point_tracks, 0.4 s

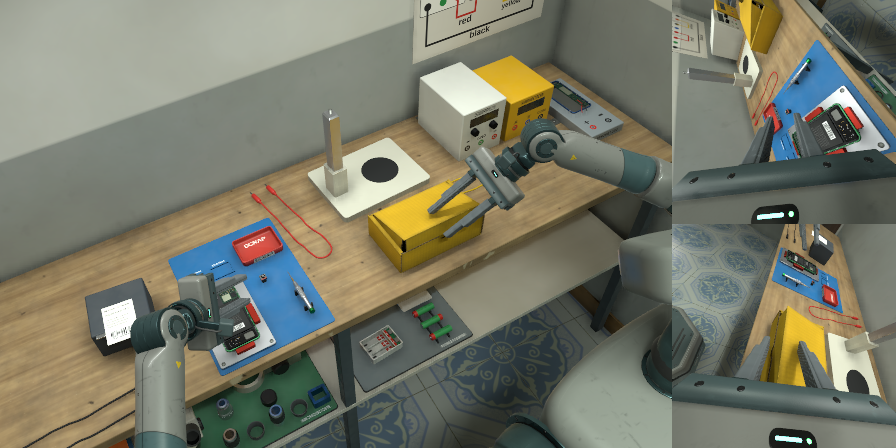R 226 -7 1321, -69 61 40, -49 -79 36, 52. L -188 131 1223, 36 -17 92, 12 98 13, 37. Base. Camera 1081, -6 -67 -74
0: (485.6, 184.0, 1.273)
1: (450.8, 233.1, 1.308)
2: (432.1, 206.3, 1.334)
10: (206.4, 307.1, 1.113)
11: (241.8, 303.2, 1.227)
12: (237.7, 275.4, 1.220)
base: (0.000, 0.000, 0.000)

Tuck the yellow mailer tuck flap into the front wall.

0: (486.0, 194.0, 1.285)
1: (453.2, 244.0, 1.318)
2: (433.1, 215.8, 1.348)
10: (152.4, 347.9, 1.075)
11: (184.3, 331.3, 1.195)
12: (177.5, 306.2, 1.182)
